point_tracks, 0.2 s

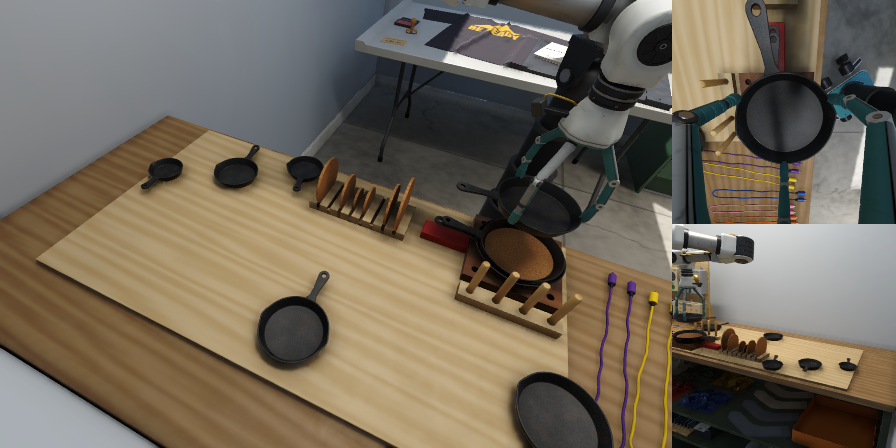R 382 -41 644, -6 67 74, 82 -39 42, 145, tips 0 -79 200, 68 40 199, -68 40 200. Base. Camera 596, 6 -68 -73
0: (574.9, 147.8, 0.556)
1: (511.9, 217.8, 0.609)
2: (561.8, 186.0, 0.679)
3: (0.000, -0.079, 0.200)
4: (0.068, 0.040, 0.199)
5: (-0.068, 0.040, 0.200)
base: (0.000, 0.000, 0.000)

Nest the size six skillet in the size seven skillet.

0: (572.5, 151.7, 0.562)
1: (512.8, 218.9, 0.619)
2: (557.7, 190.1, 0.683)
3: (0.002, -0.056, 0.202)
4: (0.042, 0.021, 0.202)
5: (-0.046, 0.025, 0.202)
